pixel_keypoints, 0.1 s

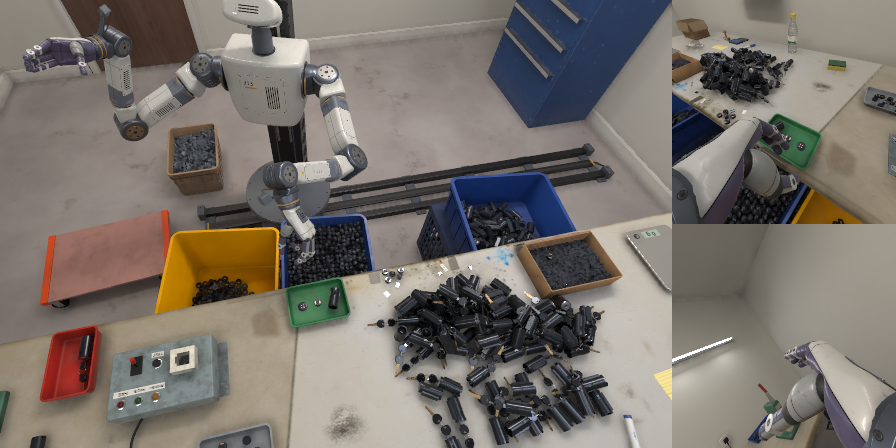R -718 -408 945, 19 81 -55, -90 -8 -43, 96, tips 15 -12 123, 21 106 124, 4 106 125, -13 107 122, -28 104 102. L -126 86 1022, -35 82 46, -88 -45 15, 37, tips 15 -21 125, 21 -73 125, 4 -73 125, -10 -36 101, -21 -38 54. Base. Camera 1808, 2 -55 -83

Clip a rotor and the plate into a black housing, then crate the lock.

R232225500 L479494503461544504483555501t500500500i500500501m500500500r500500500l500500500 B500500500
